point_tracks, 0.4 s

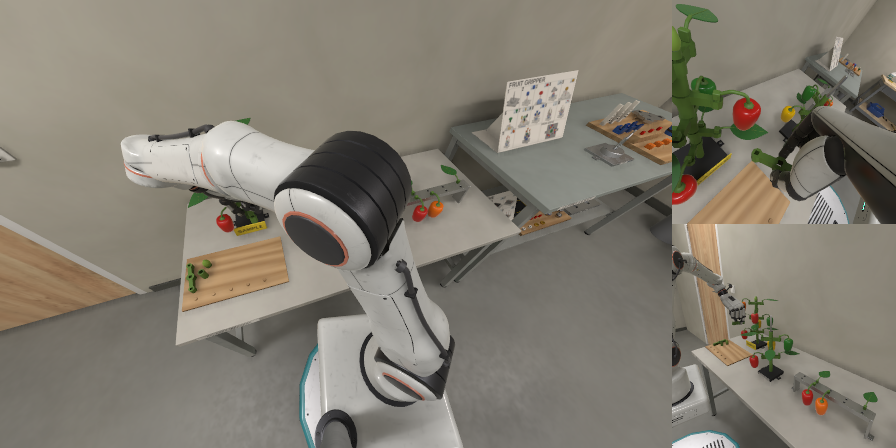R -270 -49 690, -13 54 83, 82 -41 39, 11, tips 22 43 176, 22 87 178, 10 64 89, -14 60 80, -31 59 72. Base. Camera 801, 0 -60 -80
0: (238.3, 179.9, 0.590)
1: (242.3, 209.2, 0.684)
2: (252.2, 205.2, 0.696)
3: (0.022, 0.043, 0.176)
4: (0.022, 0.087, 0.178)
5: (0.010, 0.064, 0.089)
6: (-0.014, 0.060, 0.080)
7: (-0.031, 0.059, 0.072)
base: (0.000, 0.000, 0.000)

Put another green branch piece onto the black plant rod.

0: (274.2, 149.0, 0.570)
1: (272.5, 185.0, 0.658)
2: (278.3, 182.5, 0.669)
3: (0.023, 0.054, 0.174)
4: (0.024, 0.077, 0.175)
6: (-0.014, 0.060, 0.081)
7: (-0.030, 0.059, 0.073)
